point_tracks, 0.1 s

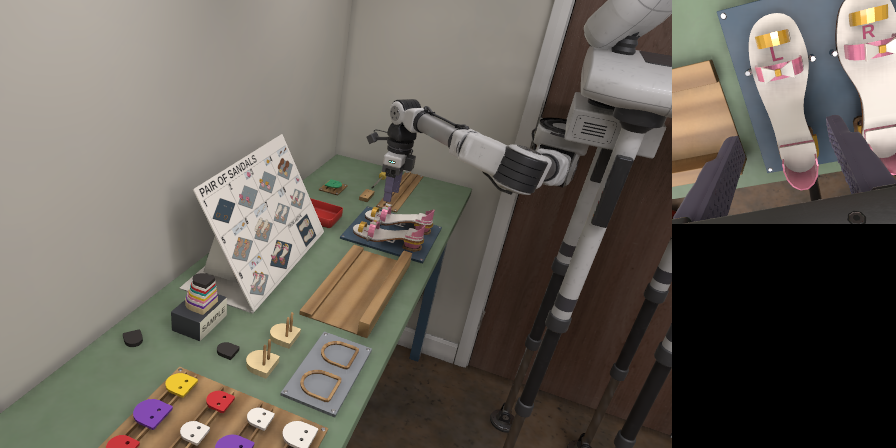R 152 -86 1488, -11 88 45, 37 -39 84, 65. Base. Camera 761, 11 -88 -47
0: (398.0, 149.9, 1.434)
1: (386.1, 196.8, 1.452)
2: (395.0, 186.4, 1.524)
base: (0.000, 0.000, 0.000)

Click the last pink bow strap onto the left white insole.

0: (403.6, 146.4, 1.424)
1: (391.8, 193.7, 1.443)
2: (400.5, 183.3, 1.515)
base: (0.000, 0.000, -0.001)
